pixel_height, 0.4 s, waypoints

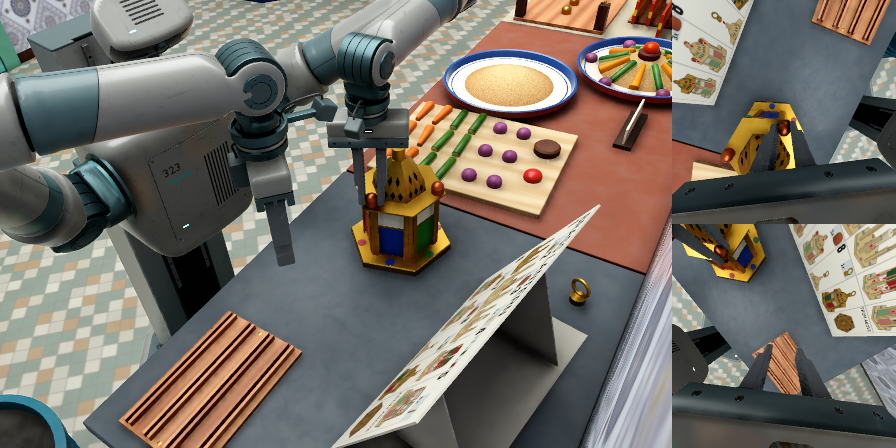R -121 554 576, 0 100 0, 23 0 -97, 42. L 12 642 776, 0 100 0, -99 0 12, 22. Base. Camera 794, -5 67 74, 100 8 0

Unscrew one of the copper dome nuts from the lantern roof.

R281243240500500500500 L370195154500566500515 B500500500
